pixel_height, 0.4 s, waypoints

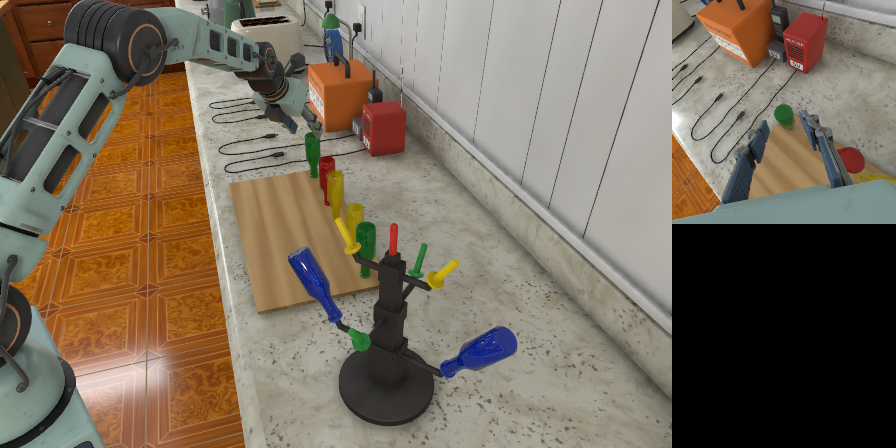R -87 517 1122, 26 76 59, 92 0 -40, 55. Base. Camera 680, -1 58 81, 100 2 0

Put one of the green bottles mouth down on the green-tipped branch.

R311137120500500500500 B500500500
